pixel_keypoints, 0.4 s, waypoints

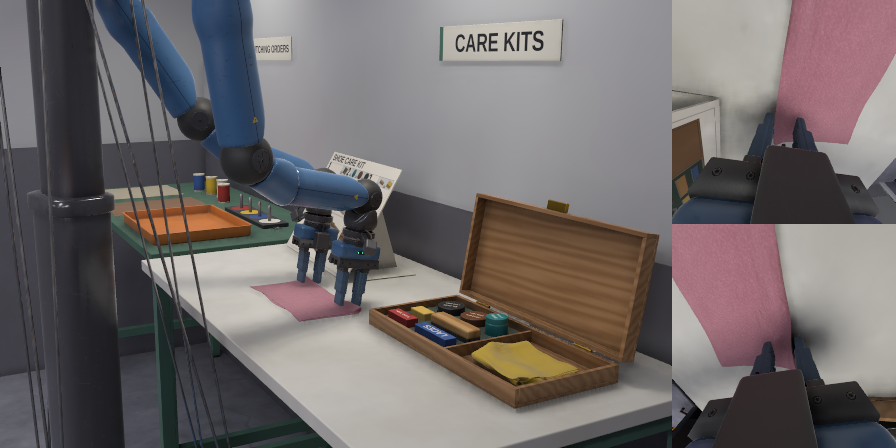R 26 161 1710, -15 98 13, 89 8 46, 30. L -63 125 1888, -15 98 13, -89 -8 -45, 30. Base. Camera 525, 0 -98 -20

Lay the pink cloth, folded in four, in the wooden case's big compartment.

R525511500506592500526593500 L484491500467564500486565500 B500500500
